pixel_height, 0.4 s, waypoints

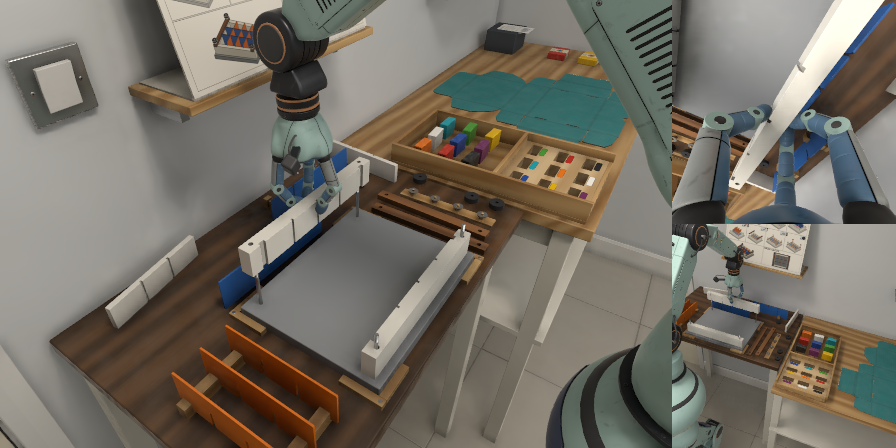R -51 422 607, 3 100 -3, -81 4 58, 15, tips 0 -24 146, 8 9 142, -8 9 142. Base. Camera 554, -1 61 79, 100 2 0

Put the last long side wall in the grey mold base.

R308204125500500499485t500517493i493492495m507492495 B500500500
